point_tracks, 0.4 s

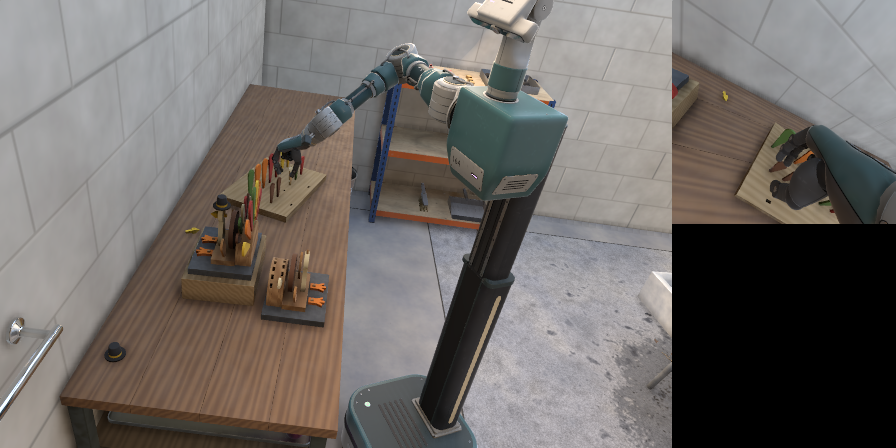R -159 -168 1648, -16 82 55, -92 -32 22, 26, tips 15 26 125, 24 67 126, 7 68 125, -10 41 66, -21 39 59. Base. Camera 960, 13 -83 -54
0: (289.2, 136.2, 1.582)
1: (291.6, 172.7, 1.643)
2: (278.5, 168.3, 1.653)
3: (0.015, 0.026, 0.125)
4: (0.024, 0.067, 0.126)
5: (0.007, 0.068, 0.125)
6: (-0.010, 0.041, 0.066)
7: (-0.021, 0.039, 0.059)
base: (0.000, 0.000, 0.000)

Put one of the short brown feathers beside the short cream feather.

0: (277.1, 138.6, 1.657)
1: (279.7, 173.3, 1.718)
2: (267.3, 169.1, 1.728)
